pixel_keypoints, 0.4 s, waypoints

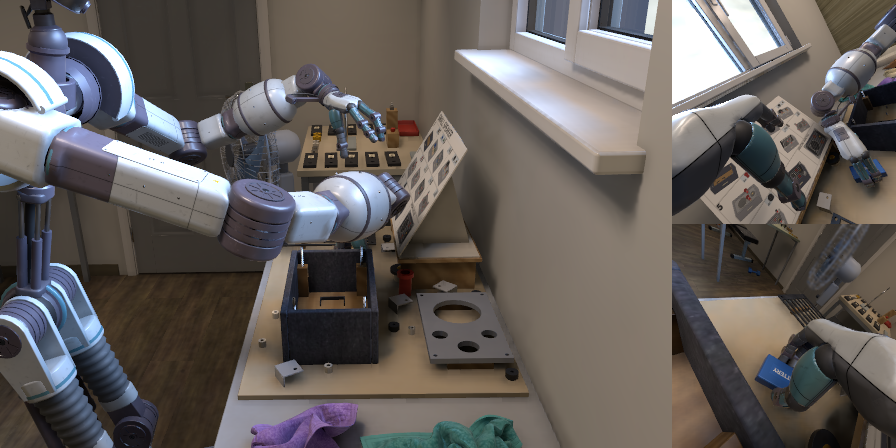R 47 111 1630, 3 93 36, -49 -30 82, 44, tips 22 25 153, 34 90 154, 9 90 154. L 61 -211 1698, 34 94 -1, -56 21 80, 119, tips 21 14 152, 30 -130 154, 6 -130 154. Base. Camera 1588, -3 -93 -37

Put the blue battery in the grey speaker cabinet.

R514451474518525477514514473t502524494i499487498m499486496 L507317500t500500500i500500500m500500500 B500500500
